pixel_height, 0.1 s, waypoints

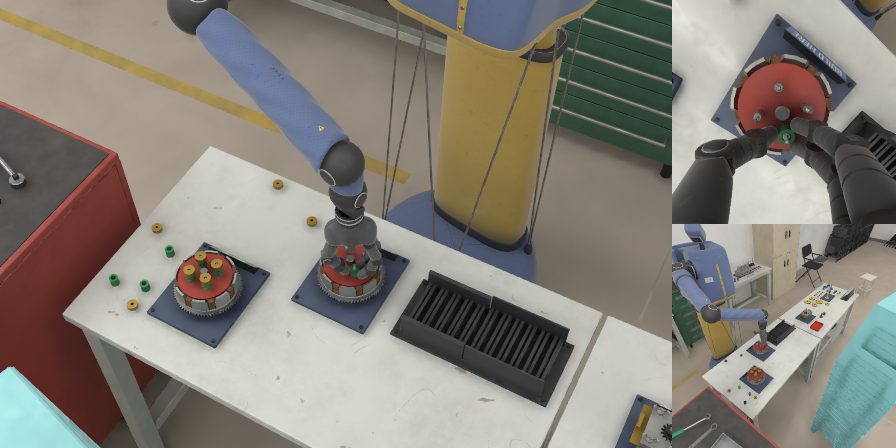R -10 1650 1168, 2 100 0, 100 -3 5, 14, tips 0 -19 176, 15 18 178, -15 18 178. Base. Camera 1749, -2 79 62, 100 3 0

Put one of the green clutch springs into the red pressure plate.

R352266100500500500509t500495500i500505500m500505500 B500499500
